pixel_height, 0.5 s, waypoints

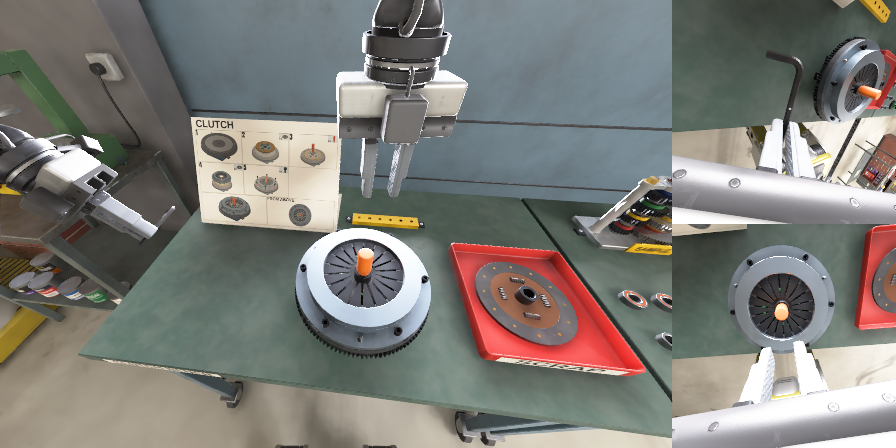R 58 170 239, 0 100 0, 100 0 4, 24. L -308 263 246, 55 83 -5, 83 -56 -6, 6. Base. Head 0 45. Camera 494, 0 71 71, 100 0 0

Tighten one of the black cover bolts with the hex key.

R325174330500500500500 L245237265497491421495 B500500500
